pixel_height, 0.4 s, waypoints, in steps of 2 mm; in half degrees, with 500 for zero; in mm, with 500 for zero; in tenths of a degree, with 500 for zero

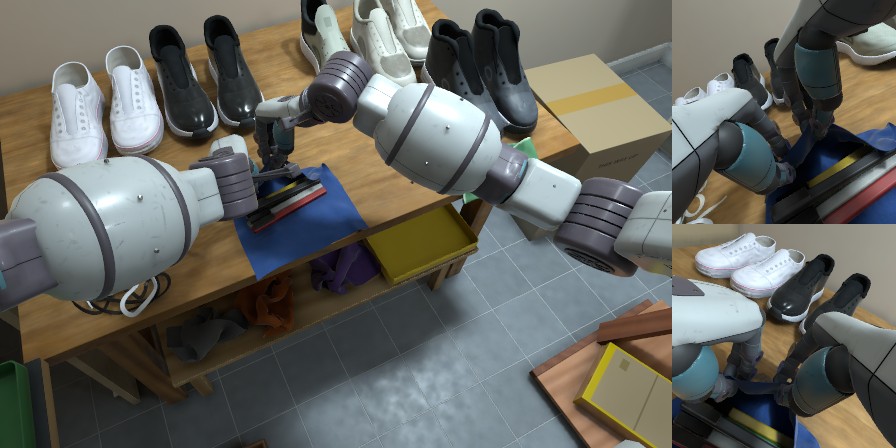R -113 677 609, -17 98 -15, -64 1 77, 0, tips 21 51 152, 30 68 155, 6 65 153. L -159 690 557, 8 97 22, 42 17 -89, 0, tips 22 -47 153, 30 -66 155, 6 -64 155. Base. Camera 1495, 1 83 56, 100 -1 0

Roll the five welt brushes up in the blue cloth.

R273158409t502511496i499491497m500499500 L248183402t500494500i500506499m500503500 B500500500
